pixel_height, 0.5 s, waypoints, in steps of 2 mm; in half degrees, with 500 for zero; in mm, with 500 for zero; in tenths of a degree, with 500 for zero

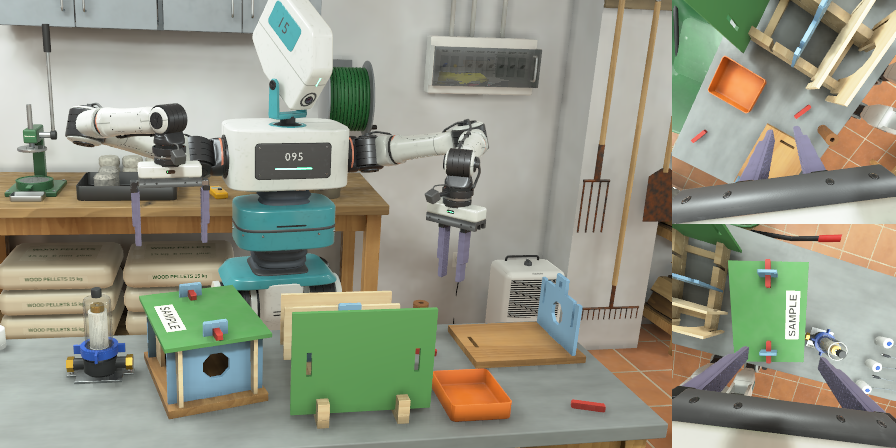R -339 481 1498, 0 100 0, -96 0 -29, 128. L 286 563 1562, 1 100 0, -75 1 66, 36. Base. Camera 1592, 1 28 96, 100 -4 0

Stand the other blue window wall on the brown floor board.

R171237555 L373282514500561501500 B500500500
